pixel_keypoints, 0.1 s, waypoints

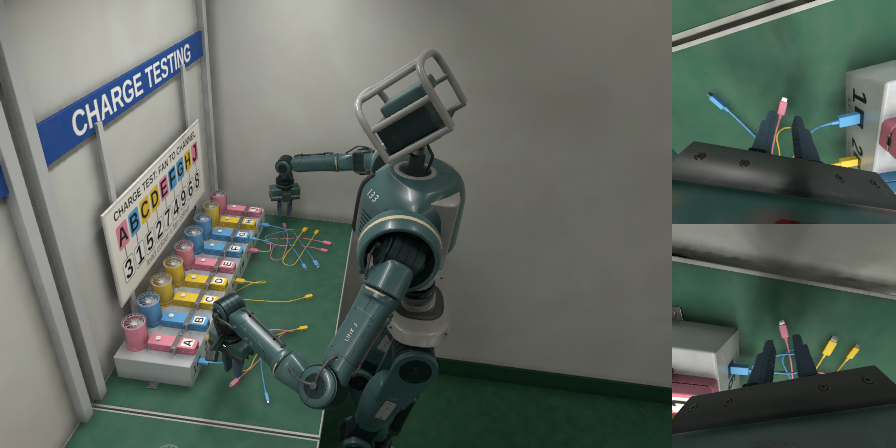R -199 -39 1941, -7 85 53, 96 -9 26, 25. L -264 373 1288, -7 84 54, -83 -35 44, 24. Base. Camera 1068, 6 -84 -53

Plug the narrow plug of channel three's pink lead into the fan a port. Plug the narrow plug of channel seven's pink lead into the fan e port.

R448456510442496510454495510 L397679513393721513404734513 B500500500
